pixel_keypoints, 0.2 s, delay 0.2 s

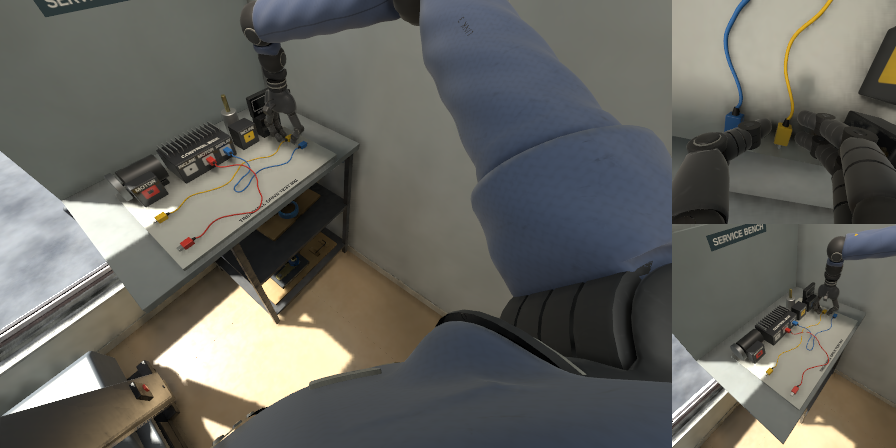R -180 -321 961, 1 59 81, -87 -39 29, 32, tips 0 -28 176, 15 27 178, -15 26 178. Base. Camera 597, 0 -61 -79

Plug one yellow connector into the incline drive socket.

R445325506453373510448369501t500512500i500487500m500487500 B500500500
